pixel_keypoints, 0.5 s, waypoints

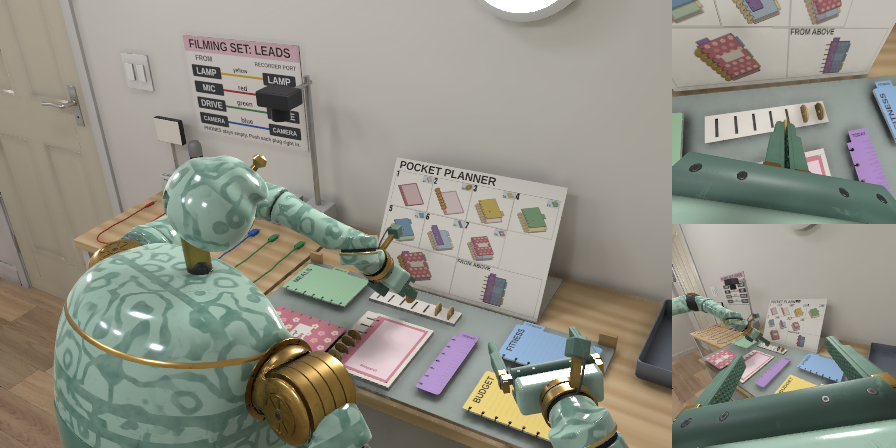R 292 176 1008, -5 -41 91, 98 -19 -3, 110. L 163 150 1508, 57 47 68, 58 35 -73, 2. Base. Camera 1739, -7 -88 -48

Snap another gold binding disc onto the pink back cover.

R724755500652689500739665500 L508570519548619492547613491 B500500500
